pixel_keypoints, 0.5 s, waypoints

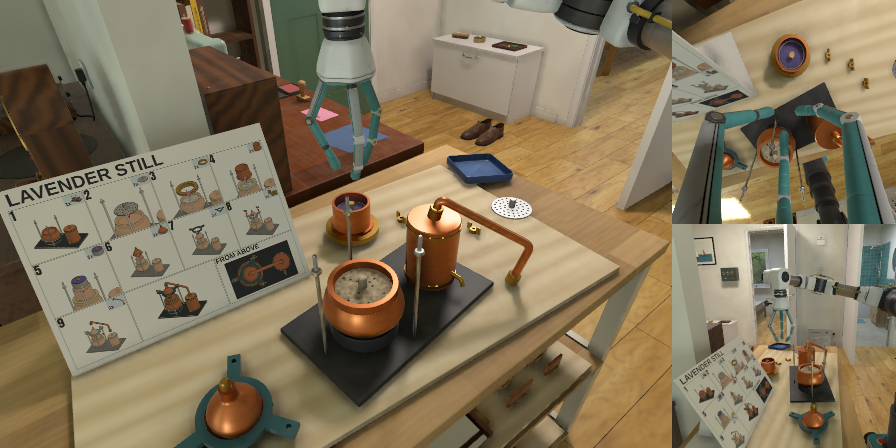R 25 -99 706, 7 80 59, 95 13 -29, 39, tips 0 -24 200, 23 13 199, -23 13 200. Base. Camera 1329, -7 -81 -58

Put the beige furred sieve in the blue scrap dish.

R519370267504488293543495290t500502500i497498500m503498500 B500500500
